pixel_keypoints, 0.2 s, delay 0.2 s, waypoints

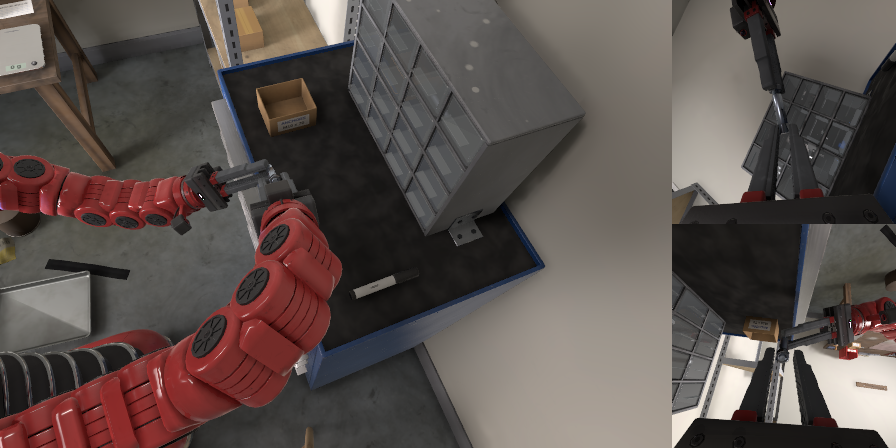R -97 -65 623, -25 -45 86, -96 26 -14, 24. L -124 -92 685, 91 -22 -34, 39 68 62, 12. Camera 699, 8 -43 -90

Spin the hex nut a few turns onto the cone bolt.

R448486500448421488429452511 L372445499430426495425413505
